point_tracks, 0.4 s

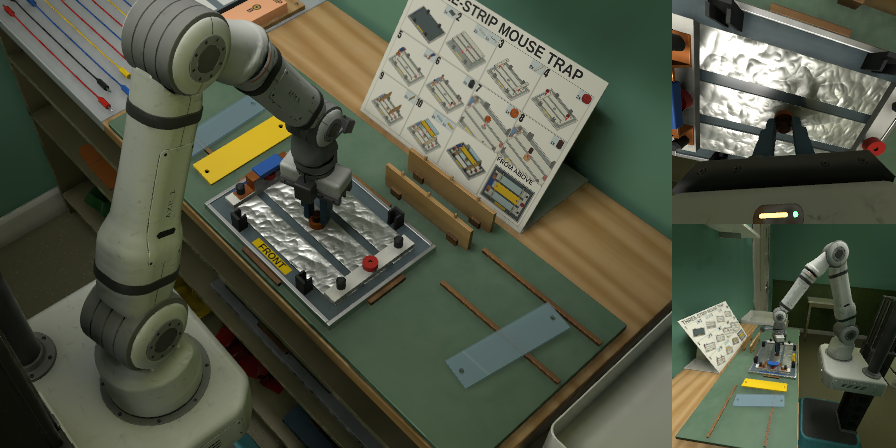R -32 -18 1459, 1 63 78, 88 37 -31, 21. Base. Camera 1181, -1 -63 -78
0: (314.6, 165.0, 1.366)
1: (305.9, 208.2, 1.466)
2: (326.7, 217.0, 1.453)
base: (0.000, 0.000, 0.000)

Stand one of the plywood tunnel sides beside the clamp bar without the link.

0: (314.5, 163.1, 1.363)
1: (303.5, 205.7, 1.464)
2: (329.0, 216.3, 1.448)
